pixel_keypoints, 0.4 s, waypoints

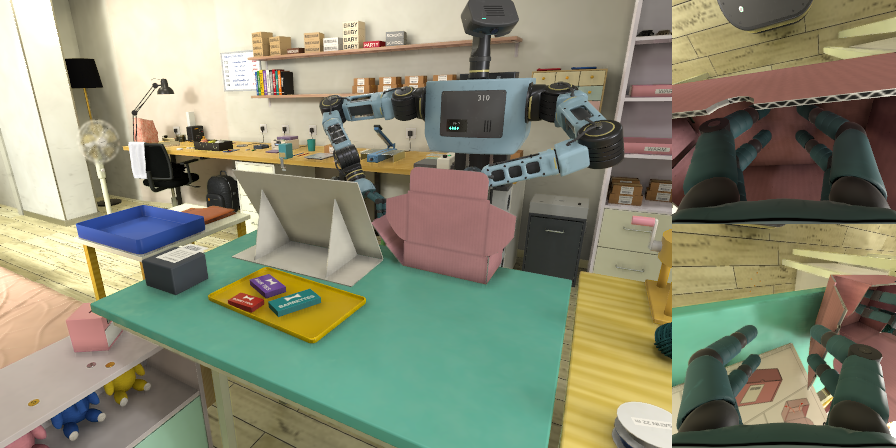R 116 -13 1296, 36 92 -16, 75 -38 -54, 55, tips 19 -35 131, 19 35 131, -19 35 131, -19 -36 131. L 347 92 1172, -6 95 31, 73 25 -63, 26, tips 19 21 131, 19 -22 131, -19 -22 131, -19 22 131. Base. Camera 493, -3 -95 -32

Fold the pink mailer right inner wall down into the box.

R554421442549483458573477452t500500500i500500500m500500500r500500500 L628492503629556501612547505t500507503i500499500m500499499r500500500 B500499500
